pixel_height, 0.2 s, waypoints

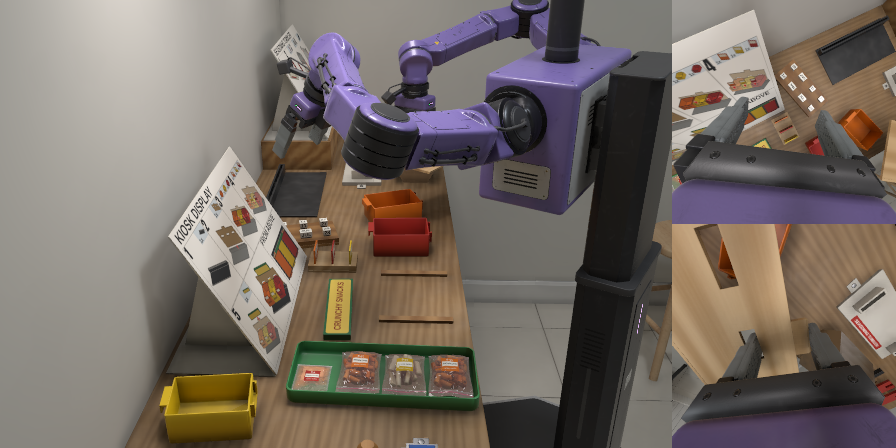R 182 564 1646, 1 100 0, -75 1 67, 64. L -90 442 1305, -38 87 33, 66 0 75, 94. Base. Camera 725, -1 43 90, 100 3 0

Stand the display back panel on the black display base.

R413141162500500500490 L298142284500500500500 B500500552
